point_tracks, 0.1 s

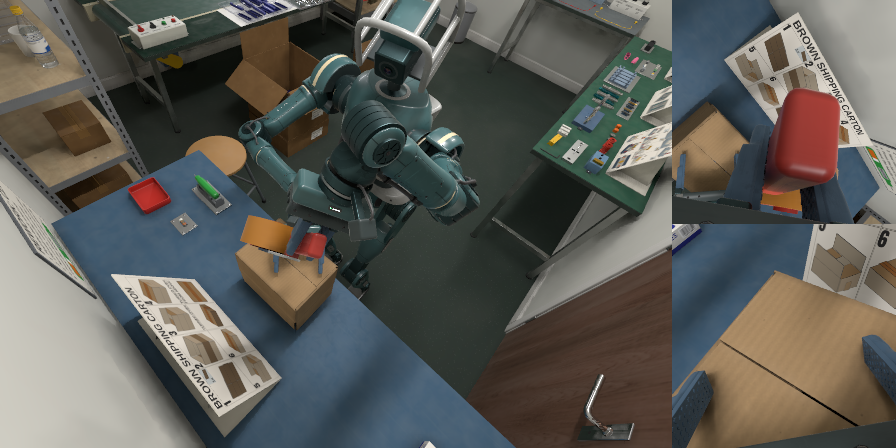R -104 123 896, -5 100 7, -99 -4 -11, 109. L -52 38 498, -46 69 56, -89 -31 -35, 22. Base. Camera 1019, 11 -56 -82
0: (299.4, 224.3, 0.888)
1: (320.9, 268.1, 0.903)
2: (273.9, 266.8, 0.888)
10: (337.5, 189.8, 0.430)
11: (288.7, 243.8, 0.491)
12: (313.7, 251.5, 0.505)
base: (0.000, 0.000, 0.000)

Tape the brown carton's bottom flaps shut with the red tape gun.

0: (298.5, 227.0, 0.896)
1: (319.4, 270.1, 0.915)
2: (273.1, 268.5, 0.901)
10: (303.7, 167.4, 0.451)
11: (266.9, 227.9, 0.508)
12: (279.0, 233.0, 0.512)
